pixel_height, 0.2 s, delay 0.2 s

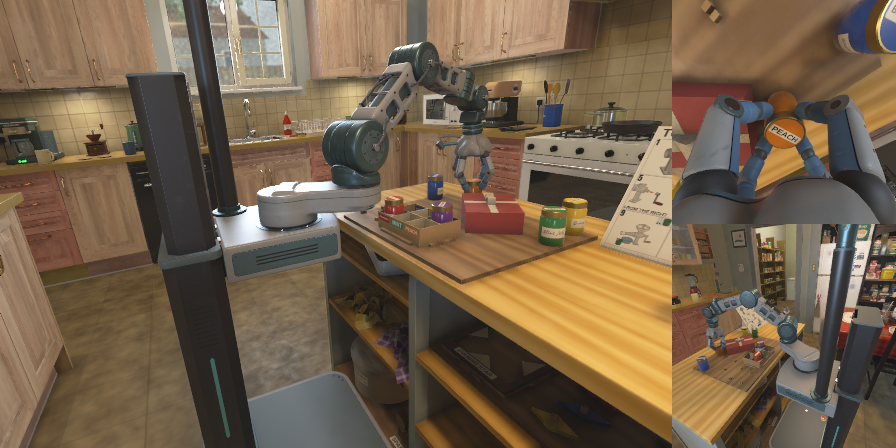R 425 274 1135, 9 100 5, 84 -10 53, 47, tips 0 -33 157, 32 0 157, 0 33 157, -32 0 157. Base. Camera 365, -2 32 95, 100 6 0

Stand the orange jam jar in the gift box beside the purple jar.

R472159168500488500485t500515494i479500491m500475489r522500491 B500500500
